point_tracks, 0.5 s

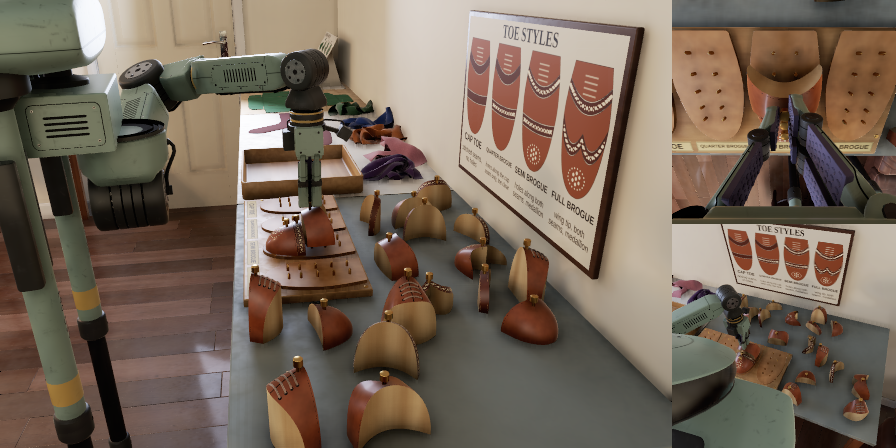R -52 -54 1121, 1 92 39, 14 38 -91, 9. Base. Camera 1312, -1 -92 -39
0: (306.4, 136.4, 1.074)
1: (307.8, 193.3, 1.134)
2: (309.3, 198.3, 1.108)
base: (0.000, 0.000, 0.000)

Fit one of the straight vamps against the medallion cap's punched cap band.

0: (305.5, 142.6, 1.078)
1: (307.2, 199.8, 1.134)
2: (308.1, 203.3, 1.116)
